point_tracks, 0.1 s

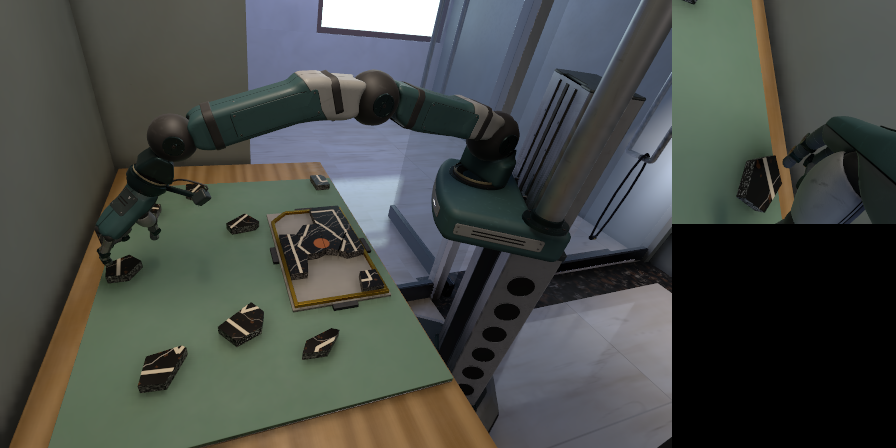R -384 43 659, -28 57 77, -64 49 -59, 50, tips 15 3 125, 15 91 126, 6 43 74. Base. Camera 515, 11 -82 -56
0: (117.8, 207.6, 0.566)
1: (148.2, 236.6, 0.679)
2: (111.6, 256.2, 0.638)
3: (0.015, 0.003, 0.125)
4: (0.015, 0.091, 0.126)
5: (0.006, 0.043, 0.074)
base: (0.000, 0.000, 0.000)

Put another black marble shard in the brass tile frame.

0: (110.6, 215.2, 0.575)
1: (138.4, 248.8, 0.682)
2: (98.3, 263.7, 0.639)
